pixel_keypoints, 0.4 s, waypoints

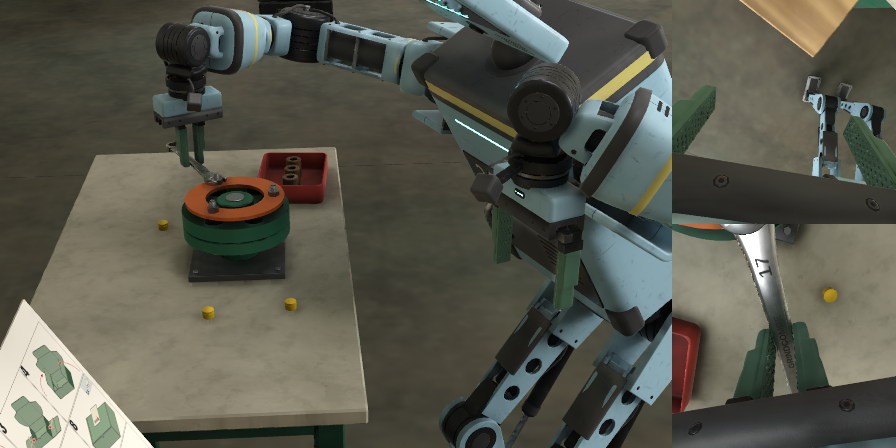R -258 -118 1812, 1 90 44, -87 22 -45, 17. L 225 57 1164, 2 90 44, -43 -39 82, 110. Base. Camera 817, -2 -90 -44

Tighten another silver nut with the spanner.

R379300507389394503379394511 L701429500662538500728610500 B500500500
